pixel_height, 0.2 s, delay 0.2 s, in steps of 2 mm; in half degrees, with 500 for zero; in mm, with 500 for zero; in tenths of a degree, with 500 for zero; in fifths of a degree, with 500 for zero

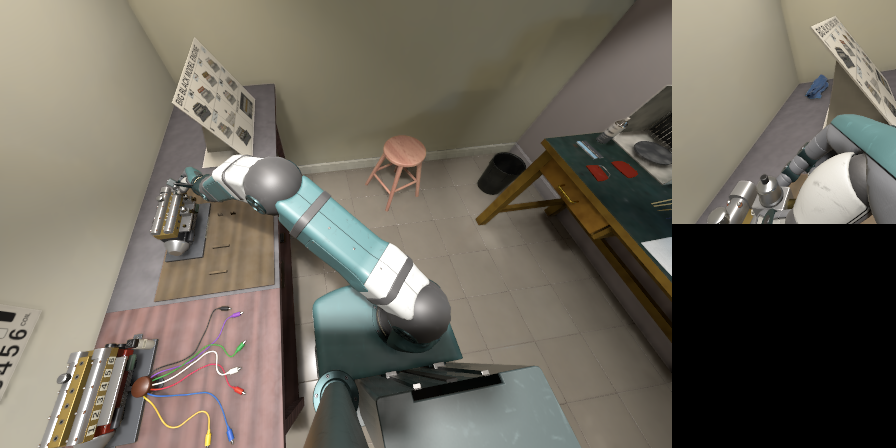R -538 620 497, -82 56 -12, -14 0 99, 10, tips 15 29 124, 16 65 125, 7 44 70. Base. Head -9 60. Camera 1709, 0 87 50, 100 0 0

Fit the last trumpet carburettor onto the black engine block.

R177188545500500500490t500504499i500497499m500500500 B412500499
